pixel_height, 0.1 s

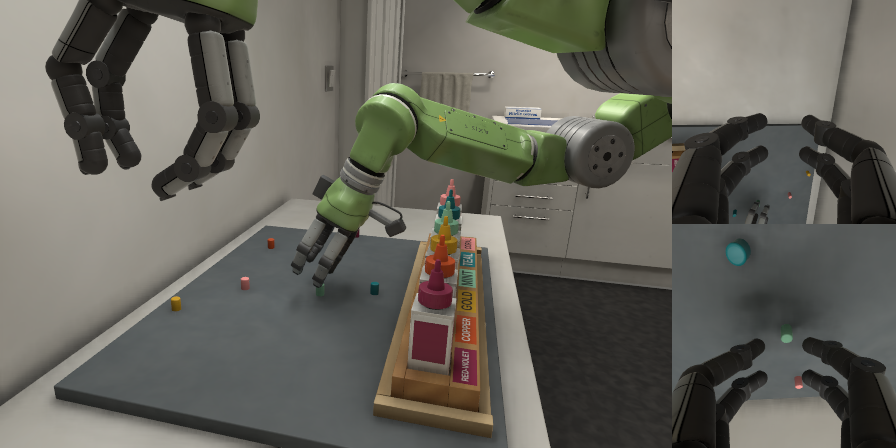R -27 291 690, -40 91 12, -31 -1 -95, 36, tips 18 -26 147, 18 26 147, -18 26 146, -18 -26 147. L -120 58 307, -25 97 -2, -95 -24 20, 33, tips 18 24 147, 18 -24 147, -18 -24 146, -18 24 147. Base. Camera 355, 0 31 95, 100 -2 0

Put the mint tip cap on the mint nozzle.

R312274050501499501478t500512500i500487500m500489500r500512500 L146160297500500500501i500499500m500500500r500500500 B500500500
